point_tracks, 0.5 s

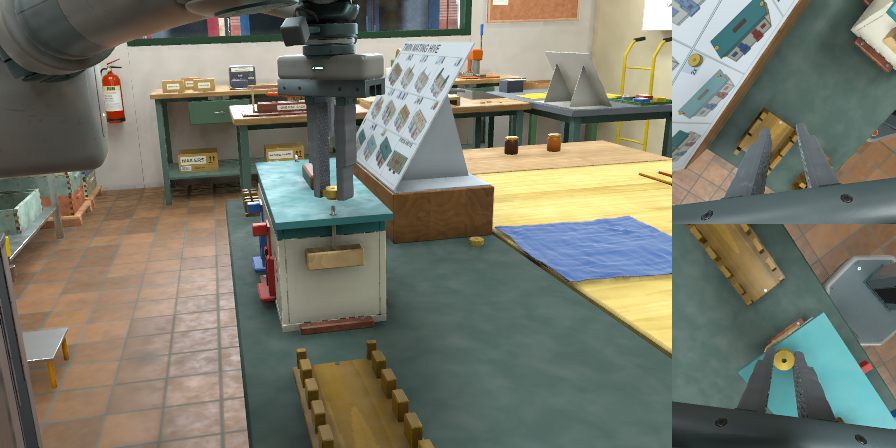R -3 -46 811, 3 96 29, -83 -13 54, 24. L -29 -199 1376, 3 96 29, -55 26 -79, 33. Base. Camera 393, -3 -96 -29
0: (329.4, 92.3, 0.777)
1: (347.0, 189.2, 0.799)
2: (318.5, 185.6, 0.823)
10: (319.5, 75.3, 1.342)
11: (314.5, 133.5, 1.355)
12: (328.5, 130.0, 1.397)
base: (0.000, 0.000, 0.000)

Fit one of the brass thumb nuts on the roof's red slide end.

0: (329.4, 98.5, 0.780)
1: (338.8, 193.5, 0.811)
2: (326.0, 191.6, 0.821)
10: (319.2, 75.1, 1.341)
11: (314.2, 133.3, 1.354)
12: (328.2, 129.8, 1.397)
